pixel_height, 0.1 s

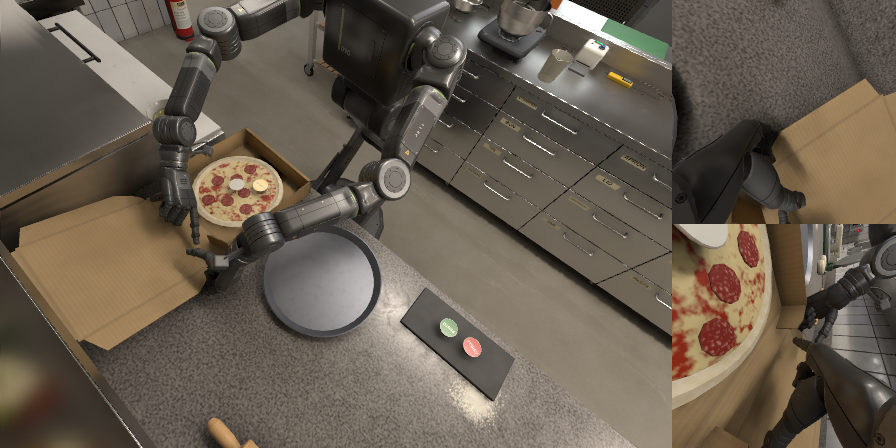R -332 721 413, -52 73 -45, 69 5 -72, 96, tips 13 -31 114, 26 138 103, 6 44 74, -10 40 66, -21 39 60. L -239 716 284, -88 40 27, -15 -76 64, 55, tips 15 0 124, 15 -95 126, 6 -44 74, -10 -40 66, -21 -39 60. Base. Camera 765, 10 85 52, 99 -12 0

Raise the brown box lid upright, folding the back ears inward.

R175224022501492502500t500500500i500505495m500500500r500500500l499500499 L195270050500500500499t500500500i500502501m500500500r500500500l500500501 B500500500
